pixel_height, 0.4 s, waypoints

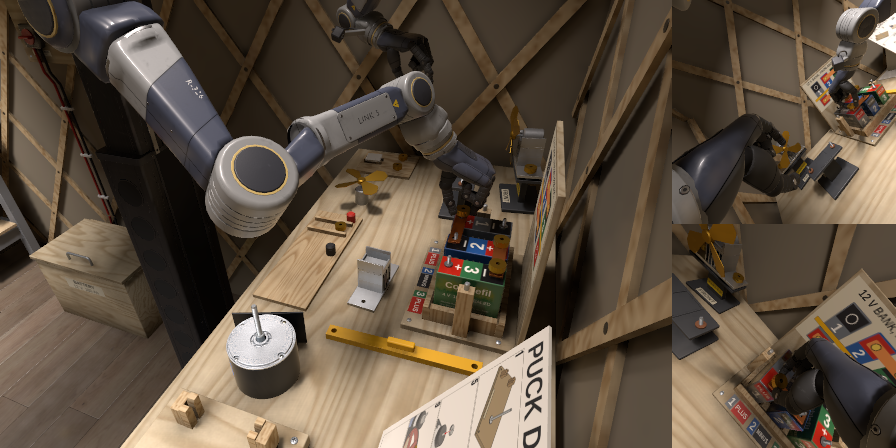R 206 439 663, -1 100 0, 100 1 -7, 9, tips 15 29 124, 16 63 125, 7 44 64, -10 41 57, -22 41 52. L 167 313 980, 36 85 -37, -59 52 61, 31, tips 15 -15 125, 15 -78 125, 6 -43 74, -10 -41 66, -22 -39 59. Base. Camera 574, -3 57 82, 100 5 0

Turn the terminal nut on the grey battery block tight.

R462208134499603500491t503511497i502488496m500501499r500501499l500501499 L417083260500500500499t500501500i500500500m500499499r500500499l500500499 B500500500
